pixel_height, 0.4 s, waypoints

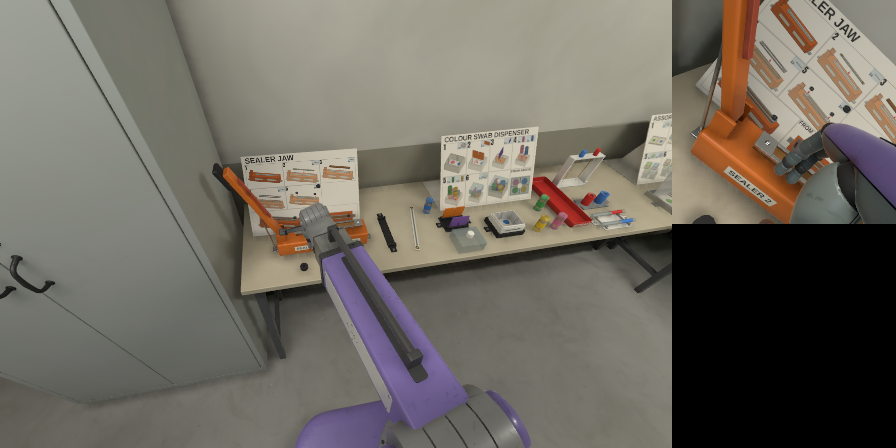R -87 740 625, 0 100 -1, -17 1 98, 44, tips 15 18 122, 24 77 123, 7 77 123, -9 31 78, -17 32 69. Base. Head -10 47. Camera 867, 0 73 68, 100 0 0

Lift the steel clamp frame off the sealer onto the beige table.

R327220123501500500501t500500500i500500500m500501500r499500499l500500502 B500500500
